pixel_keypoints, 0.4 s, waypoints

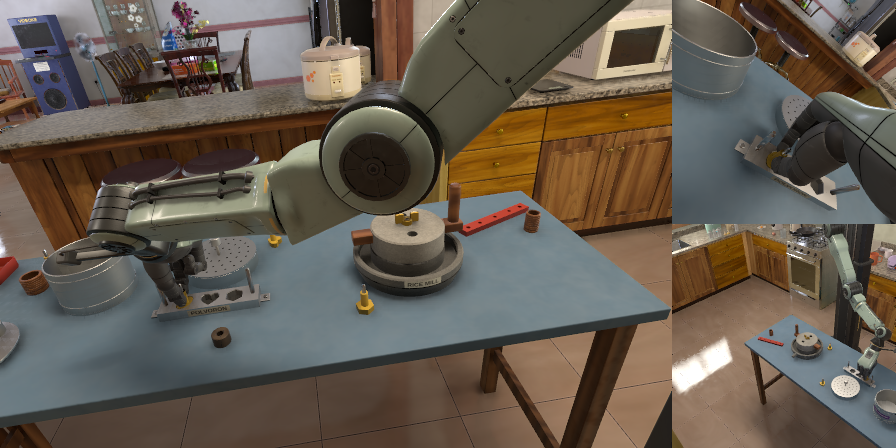R -278 123 722, 7 84 54, -9 -53 84, 0, tips 20 42 148, 22 69 150, 8 54 76, -14 52 68. Camera 479, -9 -87 -49

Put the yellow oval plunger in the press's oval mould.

R327518499344607496348592503t500498500i500502500m500500500r500500500
